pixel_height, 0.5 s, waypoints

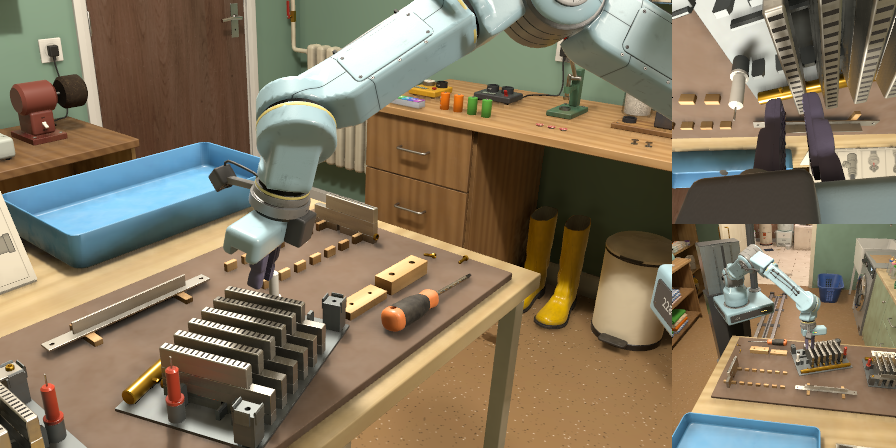R -84 370 715, -22 97 10, -42 0 -91, 14. Base. Camera 476, 0 40 92, 100 -1 0

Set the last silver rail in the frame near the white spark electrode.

R284240115477578491500 B500500500
